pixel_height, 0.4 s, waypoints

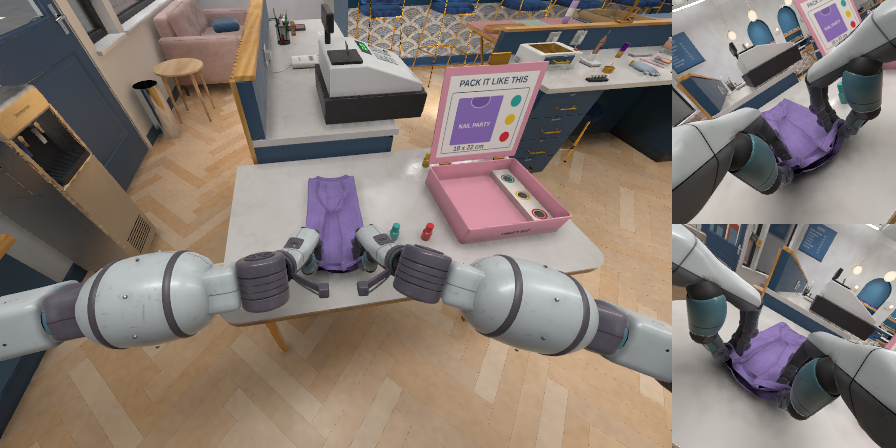R 66 581 363, -15 97 18, -23 -21 95, 5, tips 22 46 152, 30 71 154, 6 72 154. L -58 581 357, 13 97 20, -13 21 -97, 3, tips 22 -47 152, 30 -70 154, 6 -71 154. Base. Head -5 50. Camera 623, 0 77 64, 100 0 0

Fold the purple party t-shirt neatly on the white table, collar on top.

R361253059496500500498t500501500i500500500m500499499 L312255060495500499497t499499500i500501500m501501500 B500500500 E500500
